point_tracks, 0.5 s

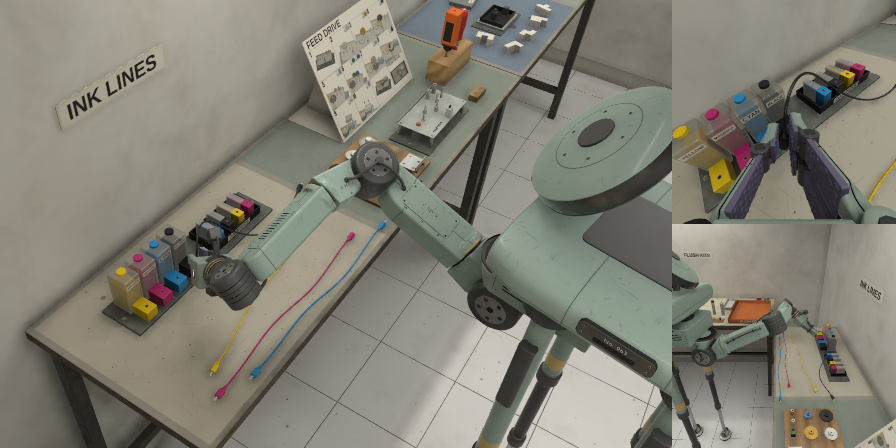R -287 74 1439, -45 -14 88, 89 -9 44, 11. Base. Camera 1192, 6 -71 -70
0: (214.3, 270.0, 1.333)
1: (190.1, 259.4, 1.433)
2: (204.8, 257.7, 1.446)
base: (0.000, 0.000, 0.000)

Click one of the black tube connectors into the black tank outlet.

0: (223.1, 279.0, 1.389)
1: (189.8, 254.2, 1.463)
2: (198.3, 250.3, 1.473)
